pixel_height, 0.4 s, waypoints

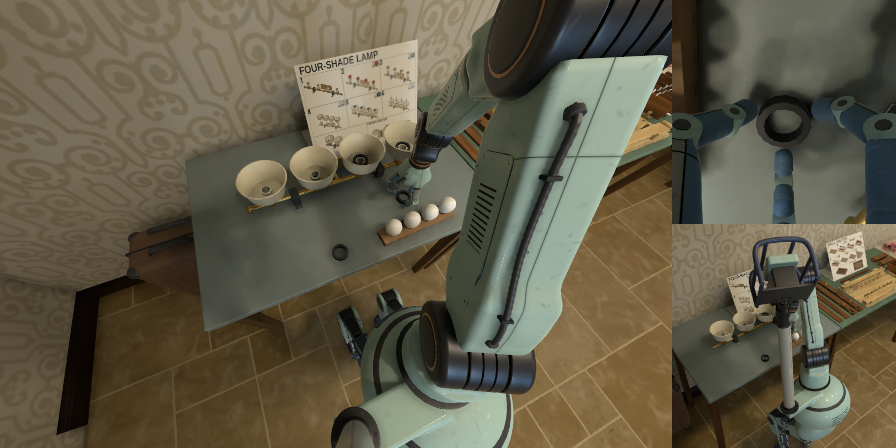R 225 605 432, 0 100 -1, -15 0 99, 53, tips 0 -33 147, 30 17 147, -30 17 147. Base. Head -22 62. Camera 625, 0 88 47, 100 0 0

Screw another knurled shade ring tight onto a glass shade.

R403194017500500500477t500505500i496498500m504498500 B500500500
